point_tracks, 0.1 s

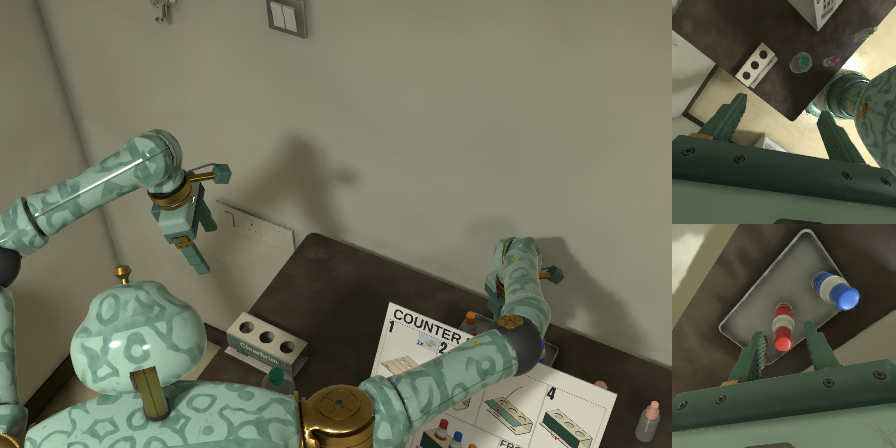R 336 203 1921, 4 68 74, 48 63 -61, 46. L -218 36 1631, 30 66 69, -4 73 -68, 84. Base. Camera 1650, -4 -68 -73
0: (512.2, 287.9, 1.832)
1: (496.5, 314.7, 1.941)
2: (516.3, 338.1, 1.901)
10: (174.7, 195.9, 1.549)
11: (200.3, 268.6, 1.596)
12: (208.5, 221.9, 1.667)
base: (0.000, 0.000, 0.000)

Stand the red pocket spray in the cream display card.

0: (512.2, 287.7, 1.832)
1: (502.0, 321.0, 1.930)
2: (510.7, 331.3, 1.912)
